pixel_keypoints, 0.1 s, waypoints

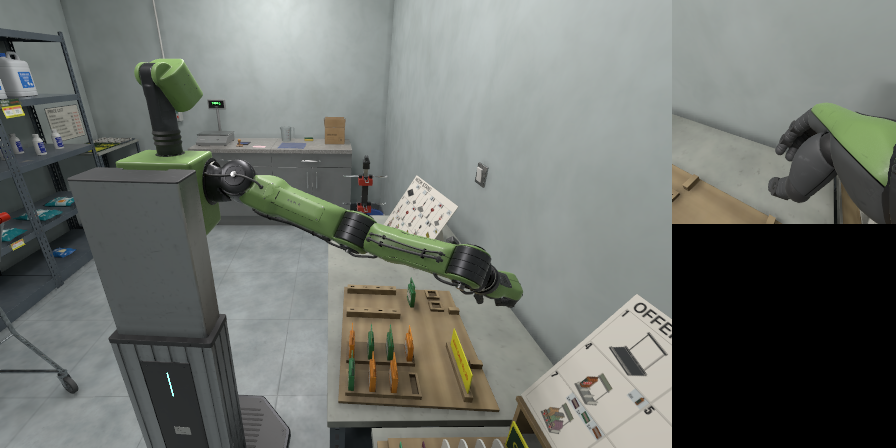R 369 179 806, 7 62 78, 99 -11 1, 30, tips 15 25 124, 24 70 126, 6 70 125, -10 41 66. Base. Camera 1579, 1 -91 -42

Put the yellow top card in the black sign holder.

R647643507619668513642669510t500500500i500499499m500499500r500500500 B500500499
